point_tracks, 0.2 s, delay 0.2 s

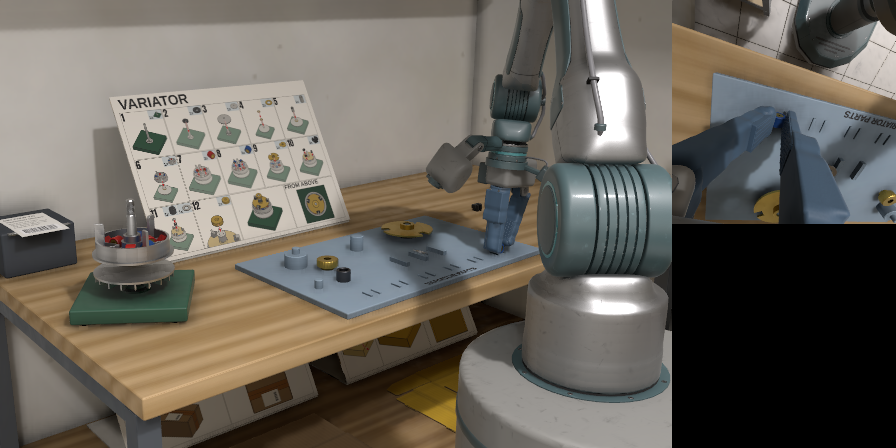R 273 34 1418, -10 97 21, -76 7 -65, 12. Base. Camera 460, 1 -96 -28
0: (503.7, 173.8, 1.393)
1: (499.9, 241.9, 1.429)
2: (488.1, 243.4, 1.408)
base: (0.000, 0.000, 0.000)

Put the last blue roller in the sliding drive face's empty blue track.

0: (502.6, 171.2, 1.391)
1: (498.3, 239.6, 1.426)
2: (487.5, 241.0, 1.406)
